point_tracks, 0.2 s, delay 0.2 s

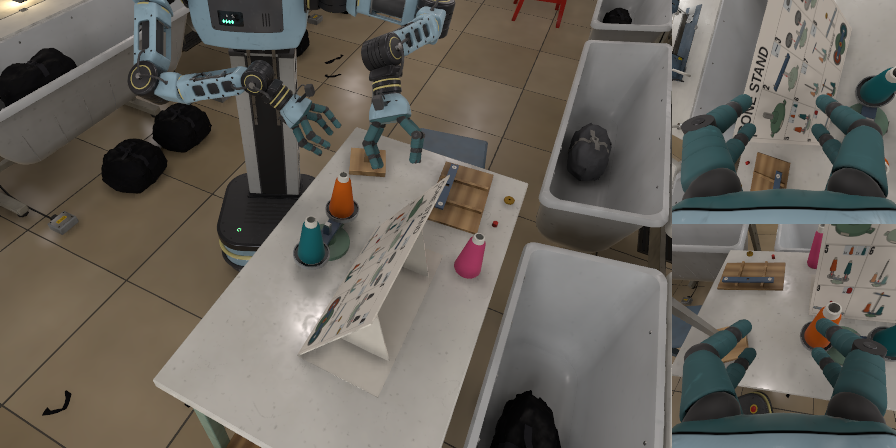R -23 -222 1179, 75 59 31, -32 73 -61, 66, tips 18 -41 131, 19 41 131, -19 41 131, -19 -41 132. L 126 -136 976, 14 98 11, -91 8 40, 66, tips 19 41 131, 19 -41 131, -19 -41 131, -19 41 131. Base. Camera 942, 3 -67 -74
0: (289.4, 104.9, 1.143)
1: (331.5, 126.2, 1.206)
2: (320.2, 146.7, 1.153)
3: (0.018, -0.041, 0.131)
4: (0.019, 0.041, 0.131)
5: (-0.019, 0.041, 0.131)
6: (-0.019, -0.041, 0.132)
10: (387.7, 101.1, 0.963)
11: (375.6, 161.4, 0.993)
12: (414.7, 155.7, 0.958)
13: (0.019, 0.041, 0.131)
14: (0.019, -0.041, 0.131)
15: (-0.019, -0.041, 0.131)
16: (-0.019, 0.041, 0.131)
base: (0.000, 0.000, 0.000)

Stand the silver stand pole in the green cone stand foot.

0: (290.2, 94.7, 1.214)
1: (334.5, 103.9, 1.265)
2: (329.0, 123.5, 1.211)
4: (0.019, 0.042, 0.131)
6: (-0.019, -0.042, 0.131)
10: (387.5, 101.1, 0.962)
11: (375.4, 161.4, 0.993)
12: (414.6, 155.7, 0.958)
16: (-0.019, 0.042, 0.131)
